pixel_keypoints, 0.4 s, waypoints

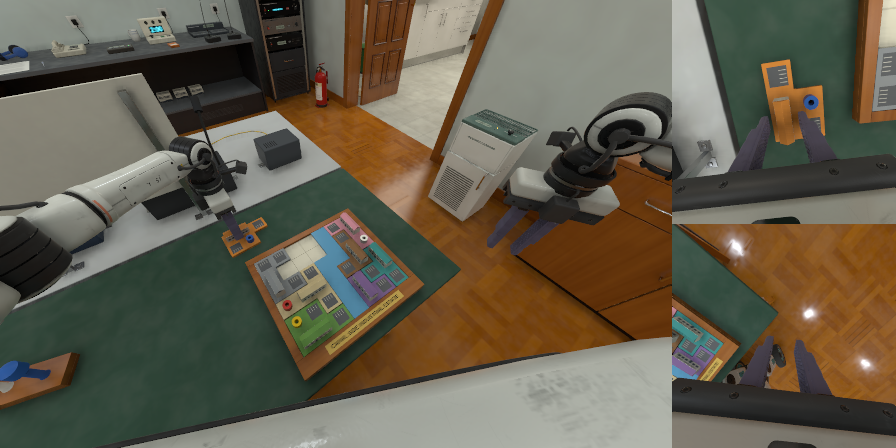R 357 42 475, 0 63 77, 92 30 -25, 34. L -303 17 671, 0 64 77, 61 61 -51, 46. Base. Camera 1342, 0 -63 -77

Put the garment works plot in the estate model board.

R707469500 L383467507401512522398505492 B500500500
